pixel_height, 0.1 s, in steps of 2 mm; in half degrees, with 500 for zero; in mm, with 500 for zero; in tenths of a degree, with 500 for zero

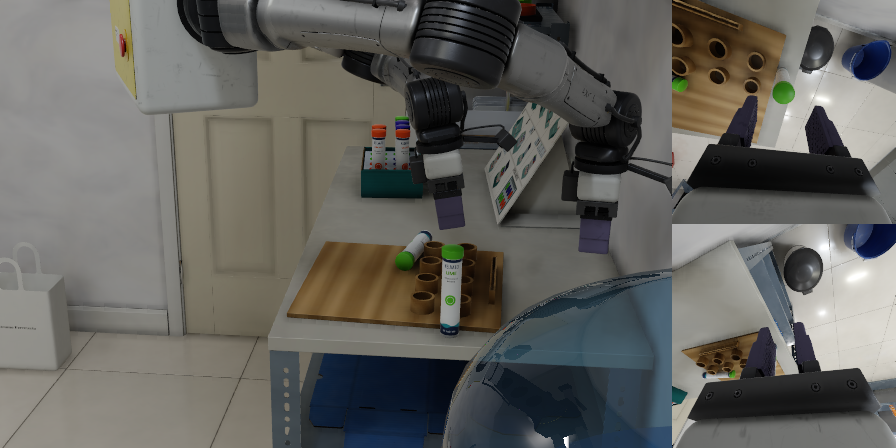R 355 456 1205, 1 100 0, -29 0 -96, 26. L 171 463 1342, 17 98 -1, -5 0 -100, 61. Base. Camera 1528, 0 34 94, 100 0 0

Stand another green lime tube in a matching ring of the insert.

R593238536500500500500 L449216529500500500499 B500500500
